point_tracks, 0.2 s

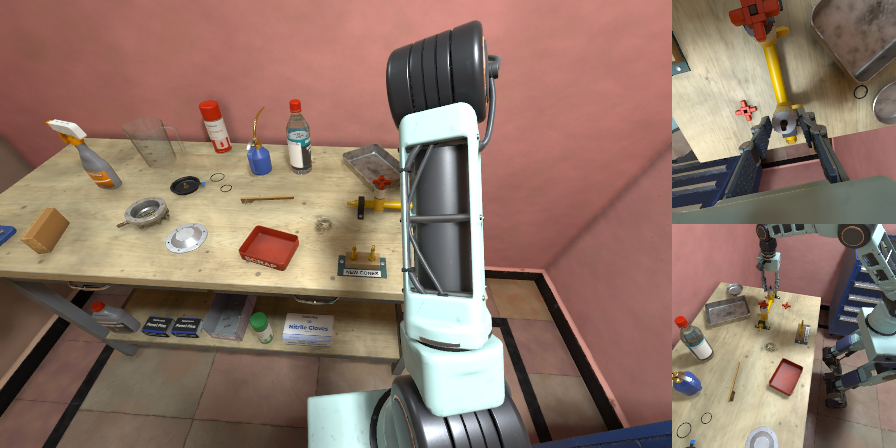R 264 -104 764, 0 69 73, 3 -73 68, 45. Camera 591, 0 -68 -73
0: (441.2, 147.9, 0.677)
1: (431.4, 193.4, 0.742)
2: (426.5, 178.6, 0.787)

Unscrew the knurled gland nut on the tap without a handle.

0: (441.2, 148.1, 0.677)
1: (425.1, 192.4, 0.746)
2: (432.4, 179.7, 0.784)
